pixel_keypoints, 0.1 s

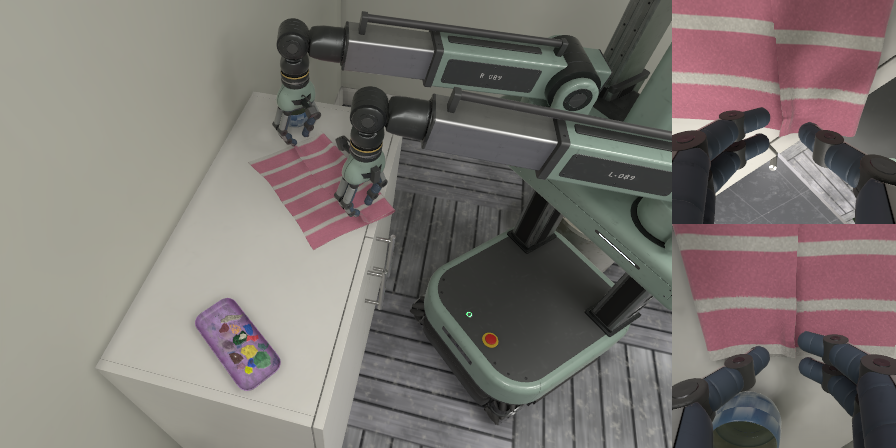R -89 -212 1142, -2 62 79, -84 42 -35, 22, tips 0 -20 146, 12 19 147, -12 19 147. L 52 -43 1014, -2 61 79, 83 -42 35, 22, tips 0 20 146, 12 -19 146, -12 -19 146. Camera 835, -1 -60 -80

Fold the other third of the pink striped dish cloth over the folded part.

R443307481455365483440376483t500500500i500501500m500500500 L511415478519469481499484479t500500500i500499500m500499500
